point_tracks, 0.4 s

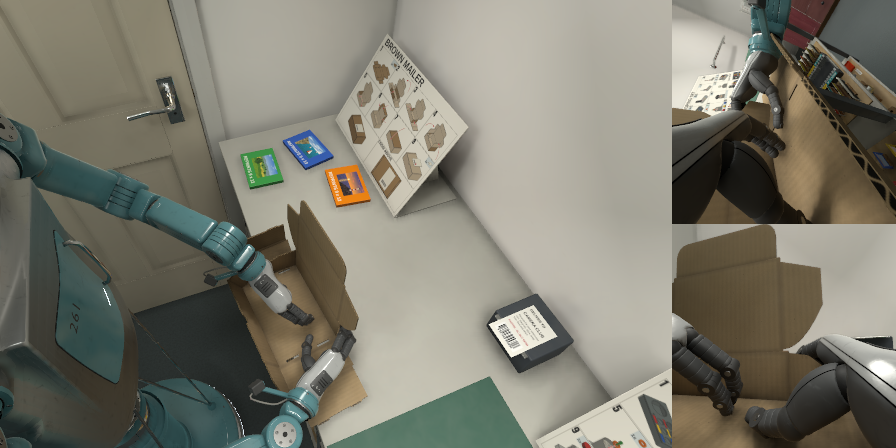R -23 244 953, -2 -39 92, 84 -51 -20, 56, tips 31 18 123, 21 91 125, 4 85 126. L -96 183 1000, 36 36 86, -62 -60 51, 83, tips 8 4 124, 18 -95 125, 4 -94 125. Base. Camera 1781, 2 -61 -79
0: (323.9, 376.2, 0.843)
1: (309.7, 344.9, 0.961)
2: (339.1, 328.7, 0.946)
3: (0.031, 0.018, 0.123)
4: (0.021, 0.091, 0.125)
5: (0.004, 0.085, 0.126)
10: (265.5, 292.4, 0.897)
11: (279.4, 289.0, 1.027)
12: (305.5, 320.8, 0.974)
13: (0.008, 0.004, 0.124)
14: (0.018, -0.095, 0.125)
15: (0.004, -0.094, 0.125)
base: (0.000, 0.000, 0.000)

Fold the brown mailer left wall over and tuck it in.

0: (316.5, 378.9, 0.852)
1: (305.8, 348.7, 0.974)
2: (338.3, 333.0, 0.954)
3: (0.015, 0.008, 0.124)
4: (0.021, 0.086, 0.125)
5: (0.004, 0.085, 0.125)
10: (268.8, 290.8, 0.922)
11: (285.9, 291.6, 1.045)
12: (304.2, 319.4, 0.998)
13: (0.015, -0.003, 0.126)
14: (0.021, -0.092, 0.126)
